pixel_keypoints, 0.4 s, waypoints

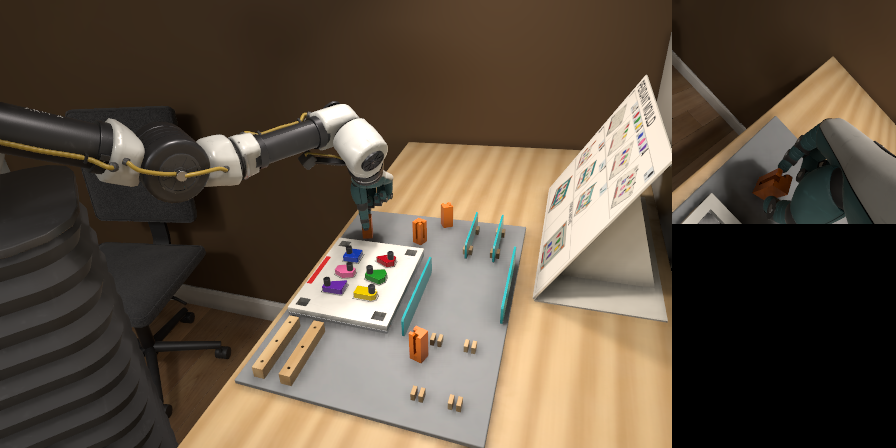R 64 -13 1042, 10 87 49, 15 -50 85, 16, tips 15 25 125, 16 68 126, 6 43 74, -10 40 66, -22 40 60. Base. Camera 559, -10 -87 -49

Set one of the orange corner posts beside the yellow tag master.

R525409500530493507530485494t499508500i500488500m500500499r500500499l500499500 B500500500
